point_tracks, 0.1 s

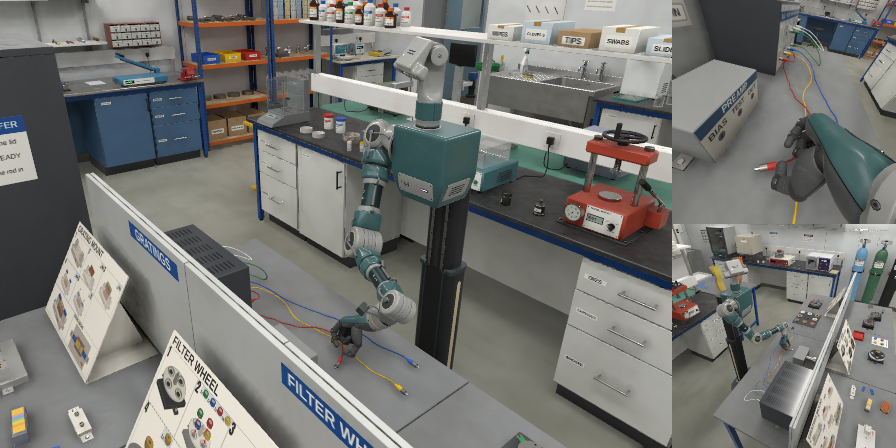R 11 349 1421, -39 91 13, -58 -36 73, 12, tips 17 28 106, 18 66 108, 7 44 74, -10 40 66, -21 39 59. Base. Camera 946, 1 -91 -42
0: (356.3, 311.9, 1.405)
1: (342.4, 354.1, 1.409)
2: (335.5, 347.9, 1.432)
3: (0.017, 0.028, 0.106)
4: (0.018, 0.066, 0.108)
5: (0.007, 0.044, 0.074)
6: (-0.010, 0.040, 0.066)
7: (-0.021, 0.039, 0.059)
base: (0.000, 0.000, 0.000)

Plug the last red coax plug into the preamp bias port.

0: (356.1, 312.1, 1.404)
1: (342.7, 354.5, 1.408)
2: (335.7, 348.3, 1.432)
3: (0.018, 0.028, 0.106)
4: (0.017, 0.066, 0.107)
6: (-0.010, 0.040, 0.067)
7: (-0.021, 0.039, 0.060)
base: (0.000, 0.000, -0.001)
